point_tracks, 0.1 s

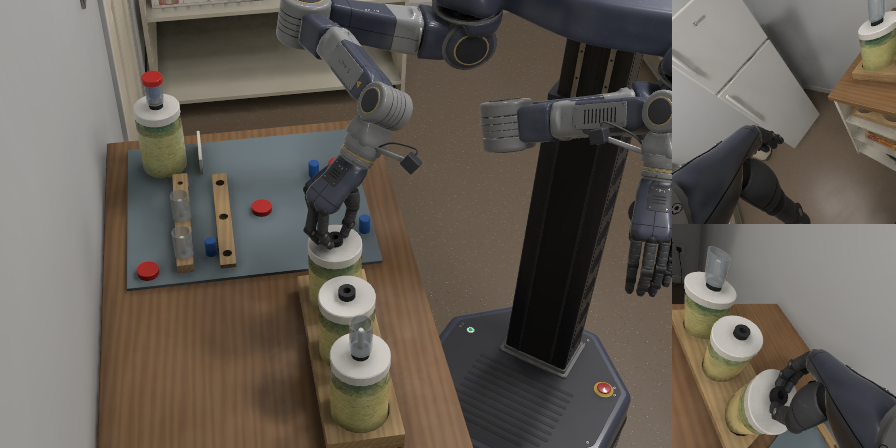R -2 19 1632, 0 74 67, -80 41 -44, 20, tips 17 29 124, 24 63 125, 6 64 125, -10 40 59, -21 40 53. L 470 58 1529, 1 74 68, 22 -66 72, 96, tips 15 12 123, 21 -106 124, 4 -106 125, -13 -107 122, -28 -104 102. Base. Camera 2158, 0 -74 -67
0: (333.3, 179.5, 1.551)
1: (343.0, 229.5, 1.641)
2: (324.2, 239.3, 1.623)
3: (0.017, 0.029, 0.124)
4: (0.024, 0.063, 0.125)
5: (0.006, 0.064, 0.125)
6: (-0.010, 0.040, 0.059)
7: (-0.021, 0.040, 0.053)
10: (649.5, 202.5, 1.448)
11: (633.1, 235.0, 1.570)
12: (633.3, 285.7, 1.487)
13: (0.015, 0.012, 0.123)
14: (0.021, -0.106, 0.124)
15: (0.004, -0.106, 0.125)
16: (-0.013, -0.107, 0.122)
17: (-0.028, -0.104, 0.102)
base: (0.000, 0.000, 0.000)

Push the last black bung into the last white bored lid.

0: (333.1, 179.2, 1.551)
1: (343.7, 228.8, 1.641)
2: (323.1, 239.5, 1.622)
3: (0.017, 0.026, 0.124)
4: (0.024, 0.066, 0.125)
5: (0.006, 0.066, 0.125)
6: (-0.010, 0.040, 0.060)
10: (649.3, 202.3, 1.448)
11: (633.0, 234.8, 1.571)
12: (633.2, 285.5, 1.487)
